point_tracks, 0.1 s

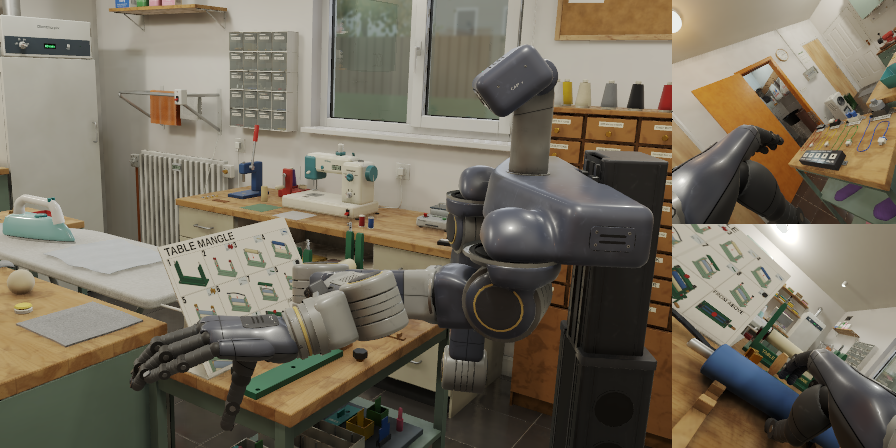R 128 224 1781, -52 68 52, -62 -72 31, 55, tips 15 13 125, 24 83 125, 6 83 125, -10 40 66, -21 39 59. L -169 195 758, -59 81 3, 77 55 32, 96, tips 15 12 123, 21 -106 124, 4 -106 125, -13 -107 122, -28 -104 102. Base. Camera 644, 3 -97 -22
0: (409.5, 278.7, 1.718)
1: (392.7, 318.2, 1.769)
2: (374.3, 296.8, 1.793)
3: (0.015, 0.013, 0.125)
4: (0.024, 0.083, 0.125)
5: (0.006, 0.083, 0.125)
6: (-0.010, 0.040, 0.066)
7: (-0.021, 0.039, 0.059)
10: (247.2, 310.3, 0.755)
11: (227.3, 419.2, 0.777)
12: (140.5, 371.2, 0.740)
13: (0.015, 0.012, 0.123)
14: (0.021, -0.106, 0.124)
15: (0.004, -0.106, 0.125)
16: (-0.013, -0.107, 0.122)
17: (-0.028, -0.104, 0.102)
base: (0.000, 0.000, 0.000)

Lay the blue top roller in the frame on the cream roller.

0: (409.0, 279.8, 1.719)
1: (392.6, 319.7, 1.770)
2: (373.6, 297.5, 1.794)
3: (0.015, 0.010, 0.125)
4: (0.024, 0.082, 0.125)
10: (247.4, 310.7, 0.754)
11: (227.4, 419.6, 0.777)
12: (140.6, 371.7, 0.739)
